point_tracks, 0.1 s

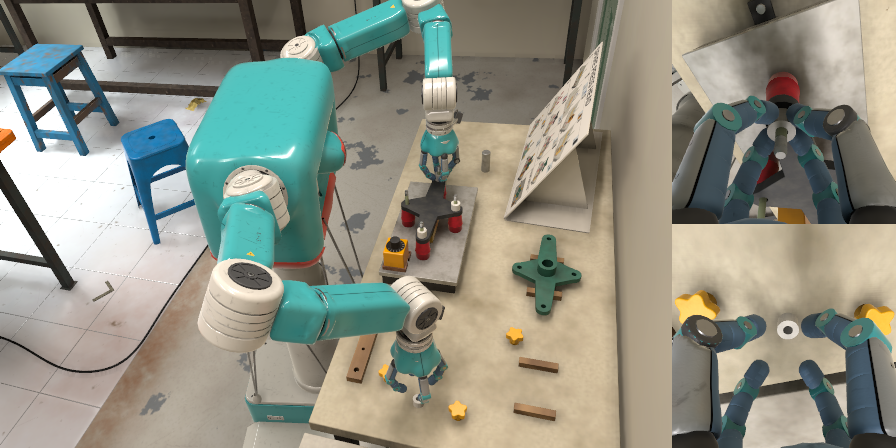R 145 284 1062, 12 75 66, 21 63 -75, 39, tips 0 -26 123, 26 0 124, 0 26 123, -26 0 123. L 245 -118 1403, 12 74 66, 98 -20 5, 14, tips 0 12 123, 14 0 123, 0 -15 123, -13 0 123. Base. Camera 983, -13 -74 -66
0: (413.8, 340.7, 0.983)
1: (410.9, 368.8, 1.084)
2: (421.4, 396.0, 1.039)
3: (0.000, -0.026, 0.123)
4: (0.026, 0.000, 0.124)
5: (0.000, 0.026, 0.123)
6: (-0.026, 0.000, 0.123)
10: (438.5, 130.1, 1.324)
11: (445.8, 171.8, 1.404)
12: (431.8, 174.6, 1.402)
13: (0.000, 0.012, 0.123)
14: (0.014, 0.000, 0.123)
15: (0.000, -0.015, 0.123)
16: (-0.013, 0.000, 0.123)
base: (0.000, 0.000, 0.000)

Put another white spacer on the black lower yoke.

0: (413.9, 341.2, 0.983)
1: (411.1, 369.4, 1.084)
2: (421.4, 396.2, 1.040)
3: (0.000, -0.025, 0.123)
4: (0.023, 0.000, 0.123)
5: (0.000, 0.024, 0.123)
6: (-0.024, 0.000, 0.123)
10: (438.6, 130.0, 1.325)
11: (443.1, 172.2, 1.404)
12: (434.6, 173.9, 1.403)
13: (0.000, 0.002, 0.119)
14: (0.002, 0.000, 0.117)
15: (-0.001, -0.001, 0.117)
16: (0.000, 0.000, 0.117)
